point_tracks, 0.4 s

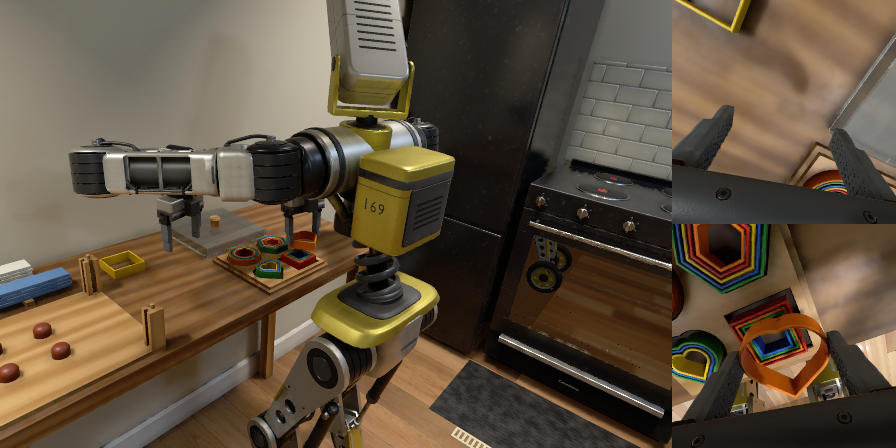R -89 31 1192, -3 95 32, 75 -19 64, 76. L -386 39 1116, -10 91 39, 41 -32 85, 89. Base. Camera 588, 10 -91 -39
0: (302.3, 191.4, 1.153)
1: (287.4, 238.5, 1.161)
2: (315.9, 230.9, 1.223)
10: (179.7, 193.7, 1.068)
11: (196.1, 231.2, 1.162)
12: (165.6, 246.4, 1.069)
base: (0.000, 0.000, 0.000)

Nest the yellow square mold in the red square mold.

0: (279.9, 200.0, 1.099)
1: (266.7, 249.8, 1.106)
2: (293.8, 240.5, 1.171)
10: (139.3, 197.7, 1.046)
11: (161.6, 236.6, 1.137)
12: (122.2, 250.4, 1.051)
